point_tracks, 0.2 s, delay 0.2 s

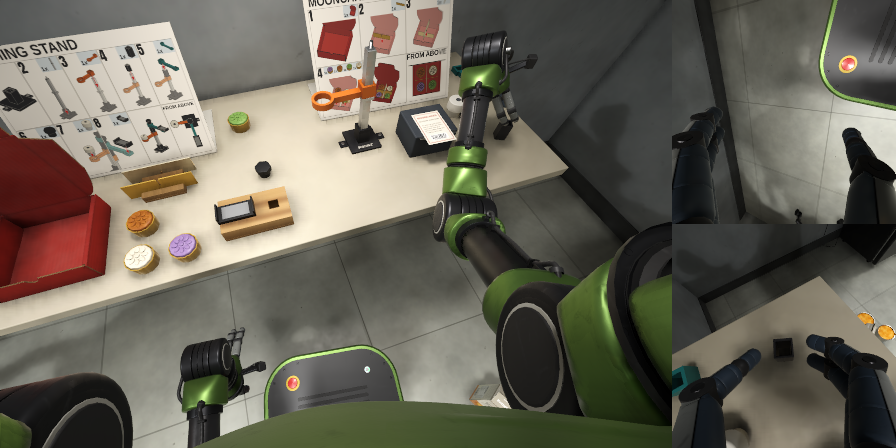R 456 -301 757, 63 48 61, -15 85 -51, 50, tips 0 -34 145, 12 33 147, -12 33 146. L -254 366 763, -8 14 99, 19 97 -13, 126, tips 0 75 145, 12 -74 147, -12 -74 147. Camera 1406, 0 -51 -86
0: (493.4, 73.8, 0.684)
1: (504.6, 101.6, 0.775)
2: (508.6, 118.5, 0.739)
3: (0.000, -0.034, 0.145)
4: (0.012, 0.033, 0.147)
5: (-0.012, 0.033, 0.146)
10: (227.3, 377.0, 0.644)
11: (244.5, 388.0, 0.754)
12: (236.3, 331.7, 0.772)
13: (0.000, 0.075, 0.145)
14: (0.012, -0.074, 0.147)
15: (-0.012, -0.074, 0.147)

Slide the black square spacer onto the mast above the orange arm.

0: (491.9, 80.5, 0.698)
1: (503.2, 106.8, 0.789)
2: (507.0, 123.8, 0.754)
3: (0.000, -0.034, 0.146)
10: (227.2, 377.0, 0.644)
11: (244.5, 388.0, 0.754)
12: (236.2, 331.7, 0.772)
